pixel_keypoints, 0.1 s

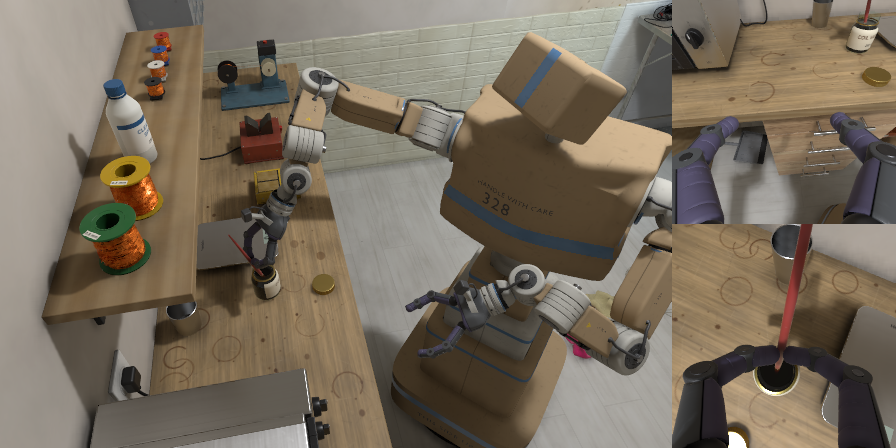R -198 87 1128, -47 81 35, -55 -58 60, 2, tips 0 -12 130, 0 7 131. L 170 218 1008, -86 42 29, -11 -71 70, 92, tips 0 55 146, 0 -54 147. Camera 978, -3 -70 -71

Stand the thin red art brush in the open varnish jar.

R436492500415558502413551498t500503499i500497498 L635623500575620502587693498t500500500i500499500
